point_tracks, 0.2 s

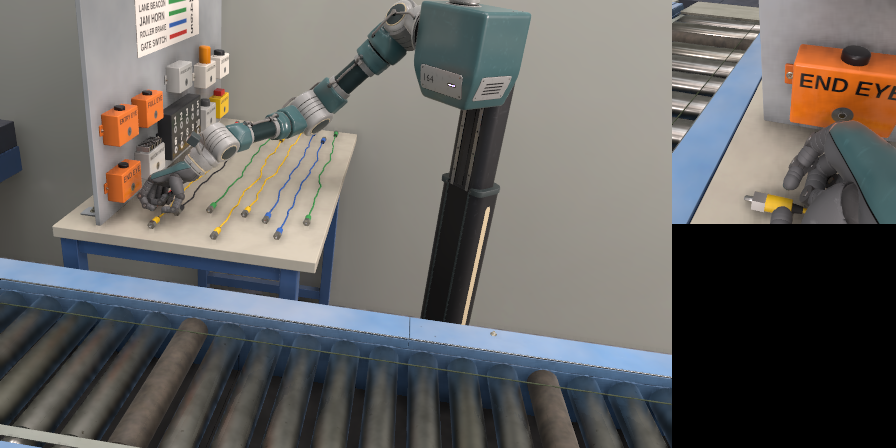R -413 -22 1378, -19 97 -13, -97 -17 17, 7, tips 17 31 105, 18 62 106, 6 43 73, -10 40 65, -21 39 59. Base. Camera 1486, 9 -90 -43
0: (167.9, 163.7, 1.393)
1: (161.5, 214.6, 1.375)
2: (150.9, 212.7, 1.380)
3: (0.017, 0.031, 0.105)
4: (0.018, 0.062, 0.106)
5: (0.006, 0.043, 0.073)
6: (-0.010, 0.040, 0.065)
7: (-0.021, 0.039, 0.059)
base: (0.000, 0.000, 0.000)

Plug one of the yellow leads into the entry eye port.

0: (167.5, 169.1, 1.392)
1: (160.1, 220.1, 1.373)
2: (147.8, 217.5, 1.381)
3: (0.017, 0.027, 0.106)
4: (0.017, 0.066, 0.108)
5: (0.006, 0.043, 0.075)
6: (-0.010, 0.040, 0.066)
